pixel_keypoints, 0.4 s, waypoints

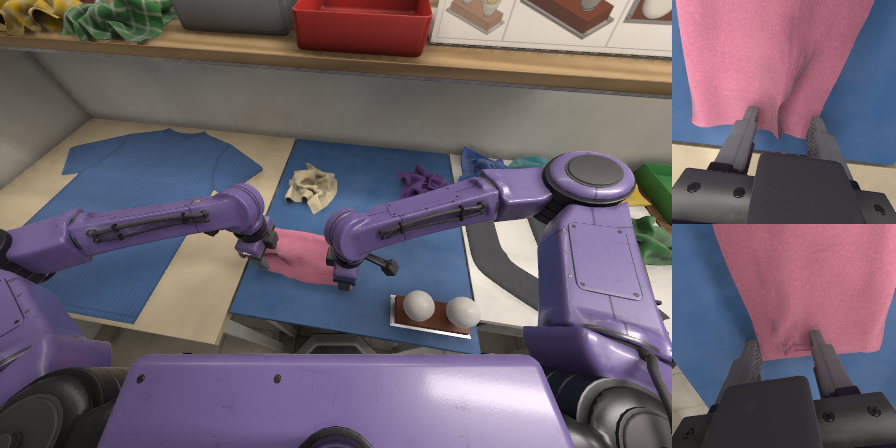R 26 129 566, 0 54 84, 20 -83 53, 52. L -183 81 595, 0 54 84, -20 83 -53, 52. Base. Head 0 57. Camera 565, 0 -54 -84

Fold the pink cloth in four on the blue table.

R510549494506602489512556499 L416514493425569489435528499 B500500501 E501500
